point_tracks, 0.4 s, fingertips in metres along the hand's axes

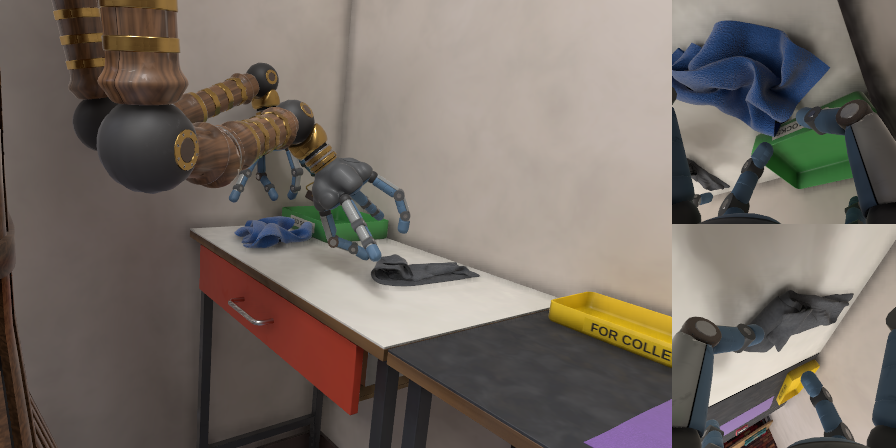R 90 29 1011, 61 78 13, 79 -57 -23, 70, tips 0 -45 179, 146 0 158, 0 44 178, -144 0 159. L -136 -78 1313, 16 97 15, -72 1 70, 47, tips 0 33 179, 146 0 158, 0 -33 179, -145 0 159. Base. Camera 1096, 8 -98 -19
0: (343.8, 189.1, 0.996)
1: (362.7, 250.7, 1.021)
2: (399.7, 224.7, 1.000)
3 thumb: (0.000, -0.045, 0.179)
4 index: (0.146, 0.000, 0.158)
5 middle: (0.000, 0.044, 0.178)
6 ring: (-0.144, 0.000, 0.159)
10: (272.8, 145.1, 1.295)
11: (273.0, 192.9, 1.336)
12: (289.9, 191.7, 1.290)
13 thumb: (0.000, 0.033, 0.179)
14 index: (0.146, 0.000, 0.158)
15 middle: (0.000, -0.033, 0.179)
16 ring: (-0.145, 0.000, 0.159)
base: (0.000, 0.000, 0.000)

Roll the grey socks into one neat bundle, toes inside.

0: (346.1, 200.5, 1.006)
1: (365.1, 261.2, 1.025)
2: (398.8, 238.8, 1.008)
3 thumb: (0.000, -0.040, 0.179)
4 index: (0.145, 0.000, 0.159)
5 middle: (0.000, 0.041, 0.178)
6 ring: (-0.147, 0.000, 0.157)
10: (272.8, 145.0, 1.295)
11: (273.0, 192.9, 1.336)
12: (289.8, 191.7, 1.290)
14 index: (0.146, 0.000, 0.157)
16 ring: (-0.146, 0.000, 0.158)
